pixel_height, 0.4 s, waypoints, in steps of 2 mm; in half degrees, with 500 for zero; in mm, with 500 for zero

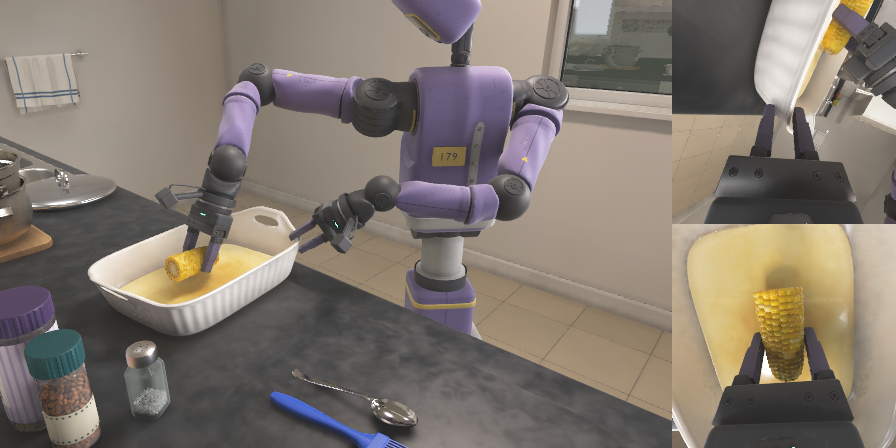R -248 399 807, -32 89 -32, -81 -8 59, 43. L -70 390 867, -83 55 9, -54 -84 5, 20. Camera 1366, 0 38 92, 100 1 0

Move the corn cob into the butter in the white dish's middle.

R205269471500500499494 L299241487500501501496
